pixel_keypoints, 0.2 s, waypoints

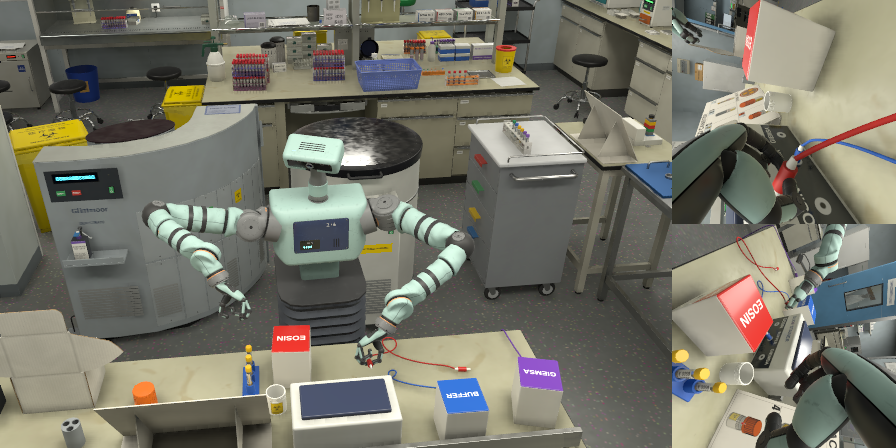R -300 283 1860, -9 99 5, 98 10 -18, 19, tips 14 17 90, 14 62 91, 5 36 62. L 100 421 1878, 7 100 -1, 99 -6 9, 3, tips 15 -28 90, 15 -50 92, 5 -38 52. Base. Camera 1427, -1 -87 -50

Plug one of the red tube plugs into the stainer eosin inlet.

R401582500389641500405644500t500500500i500500500m500500500 L530658495535718495531719495t502479487i505521484m500500500 B500500500
